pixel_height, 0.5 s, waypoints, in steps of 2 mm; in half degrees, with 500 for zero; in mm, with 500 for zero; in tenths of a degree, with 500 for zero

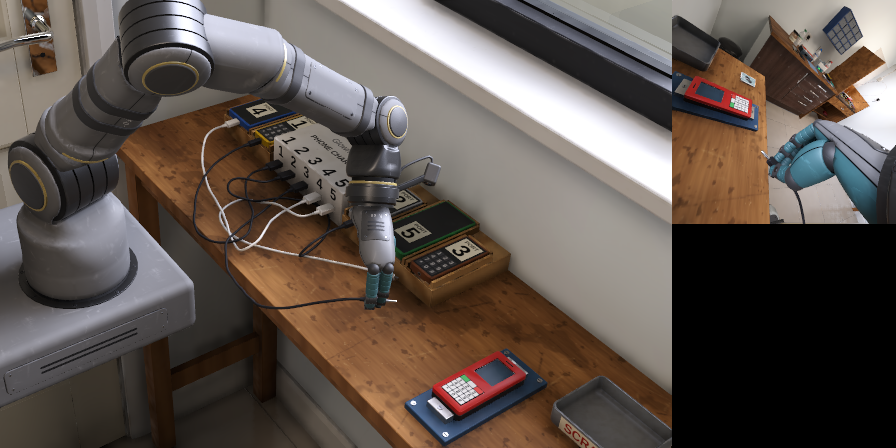R 89 790 907, -1 100 -1, -1 -1 -100, 3, tips 13 32 104, 16 47 105, 4 48 105. Base. Camera 1689, 3 60 80, 100 -5 0

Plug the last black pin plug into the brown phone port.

R382271441500452500497t502524488i500483492m500492496 B500500500
